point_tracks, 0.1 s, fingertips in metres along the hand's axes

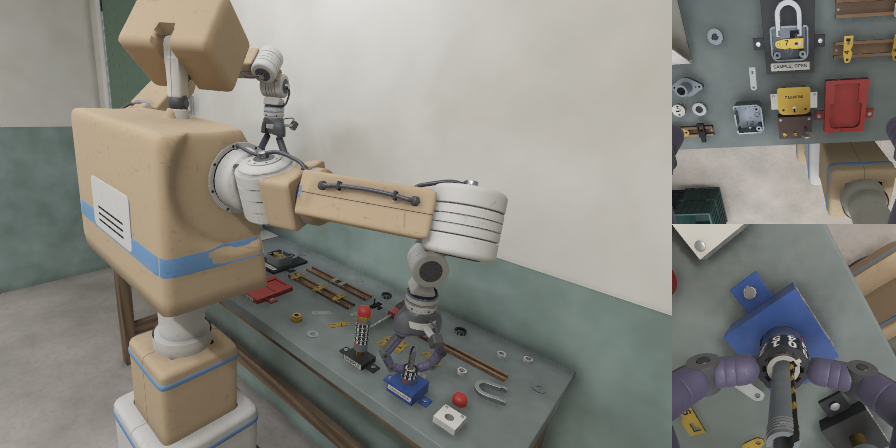R 146 294 805, -8 94 32, -98 -2 -18, 27, tips 0 -22 130, 0 21 130. L -193 -172 1229, -8 95 32, 71 27 -65, 126, tips 0 75 146, 0 -74 147. Base. Camera 569, 7 -95 -32
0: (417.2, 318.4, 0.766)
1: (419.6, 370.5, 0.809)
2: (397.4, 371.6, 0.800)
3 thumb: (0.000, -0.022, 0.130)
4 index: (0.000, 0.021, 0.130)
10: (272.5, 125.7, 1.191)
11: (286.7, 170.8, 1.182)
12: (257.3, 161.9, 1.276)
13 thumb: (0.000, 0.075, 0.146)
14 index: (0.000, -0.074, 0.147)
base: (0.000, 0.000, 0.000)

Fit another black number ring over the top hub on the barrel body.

0: (417.2, 318.4, 0.767)
1: (420.9, 370.4, 0.809)
2: (396.1, 371.6, 0.800)
3 thumb: (0.000, -0.026, 0.130)
4 index: (0.000, 0.024, 0.130)
10: (272.5, 125.7, 1.191)
11: (286.7, 170.8, 1.182)
12: (257.2, 161.9, 1.276)
